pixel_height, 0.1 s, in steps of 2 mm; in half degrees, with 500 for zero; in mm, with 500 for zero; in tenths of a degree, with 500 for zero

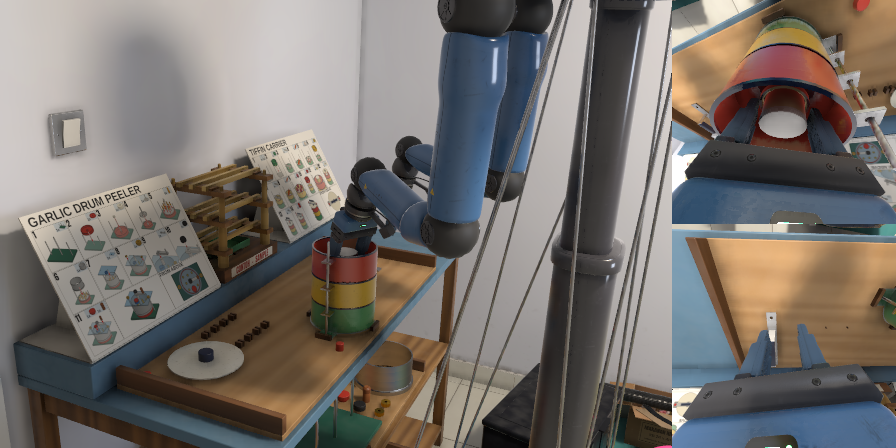R 166 546 1713, -17 98 4, -23 0 -97, 38. L 36 525 1416, -19 94 27, -81 0 -58, 68. Base. Camera 1480, 1 30 95, 100 -3 0

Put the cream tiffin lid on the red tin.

R390227467 L345255479 B500500500
